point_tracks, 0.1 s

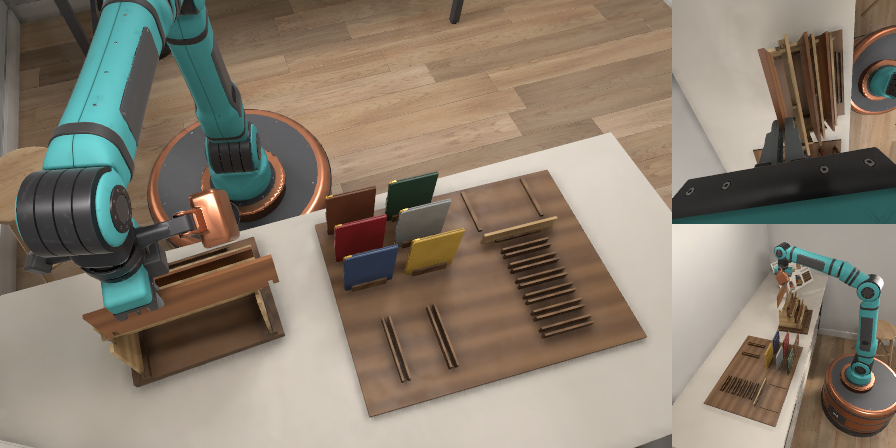R -250 100 685, 2 50 87, -33 -81 48, 5. Base. Camera 930, -1 -50 -86
0: (117.1, 257.6, 0.582)
1: (153.4, 304.6, 0.679)
2: (150.5, 288.4, 0.691)
base: (0.000, 0.000, 0.000)

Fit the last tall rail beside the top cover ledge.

0: (104.0, 269.9, 0.608)
1: (139.7, 312.2, 0.707)
2: (137.6, 299.6, 0.717)
